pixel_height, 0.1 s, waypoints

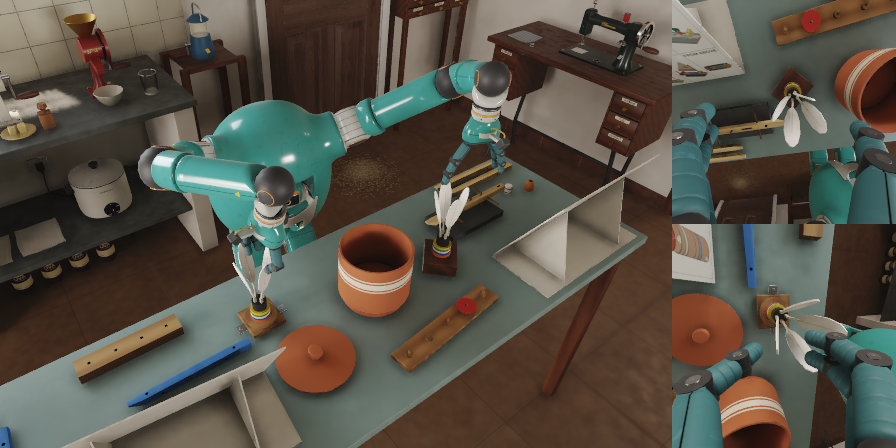R -155 758 793, -21 95 22, -60 -30 74, 41, tips 0 -30 145, 12 28 146, -12 28 146. L 328 689 1020, 0 100 1, -92 0 -40, 126, tips 0 75 145, 12 -74 147, -12 -74 147. Base. Camera 1007, 0 64 77, 100 0 0

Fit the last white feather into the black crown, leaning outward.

R224250289483501486504t500498500i500502500m500502500 L472171318499500500500 B500499500
